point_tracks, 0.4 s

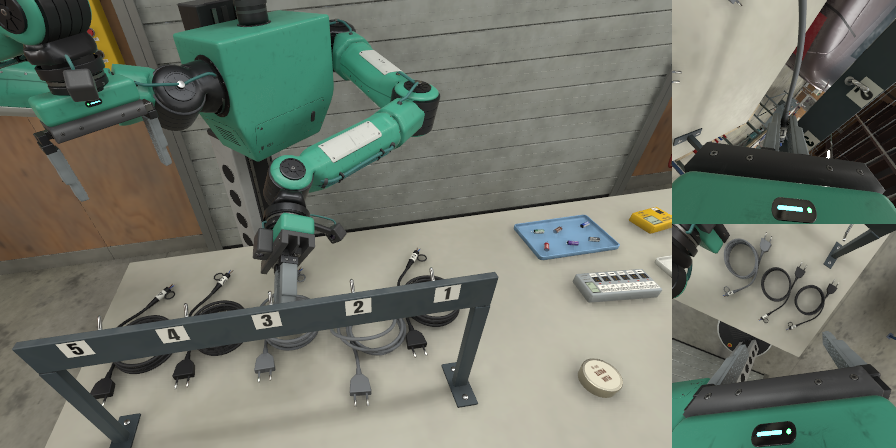R -305 -74 519, 7 78 62, -69 49 -54, 110. L -67 117 475, 5 87 -50, 41 -47 -78, 11. Camera 568, -7 -78 -62
0: (80.8, 86.9, 0.444)
1: (165.7, 154.1, 0.554)
2: (74.7, 191.6, 0.484)
10: (285.7, 231.6, 0.534)
11: (287.3, 308.4, 0.462)
12: (280.3, 314.9, 0.487)

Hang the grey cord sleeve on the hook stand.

0: (80.9, 86.7, 0.444)
1: (165.8, 154.0, 0.554)
2: (74.7, 191.4, 0.484)
10: (285.9, 231.5, 0.534)
11: (290.2, 305.9, 0.454)
12: (278.2, 317.1, 0.495)
